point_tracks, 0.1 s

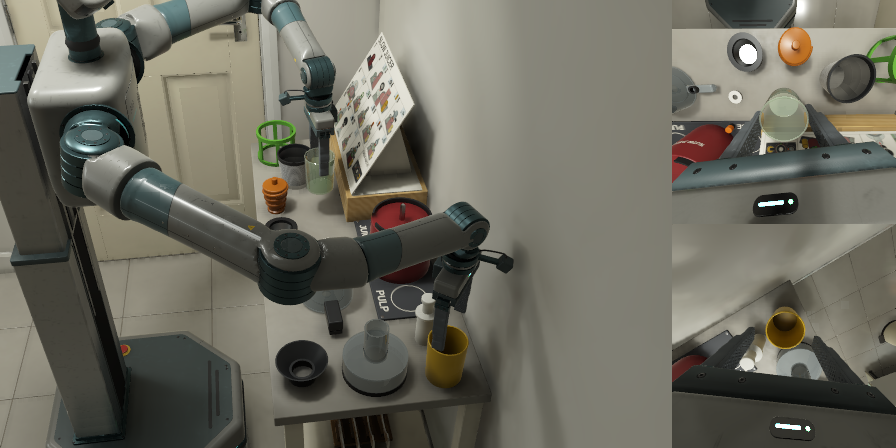R 231 204 1476, -1 78 63, -49 55 -68, 108. L -44 -163 1909, 0 77 64, -27 -61 74, 78. Base. Camera 1242, 0 -78 -63
0: (455.2, 280.7, 1.400)
1: (460.5, 304.1, 1.519)
2: (436.4, 344.4, 1.432)
10: (317.9, 121.5, 1.833)
11: (313.7, 150.7, 1.946)
12: (323.4, 171.3, 1.873)
base: (0.000, 0.000, 0.000)

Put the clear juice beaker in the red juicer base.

0: (455.2, 280.8, 1.400)
1: (460.4, 304.1, 1.519)
2: (436.3, 344.5, 1.432)
10: (326.1, 119.5, 1.765)
11: (316.2, 152.8, 1.868)
12: (336.6, 168.6, 1.813)
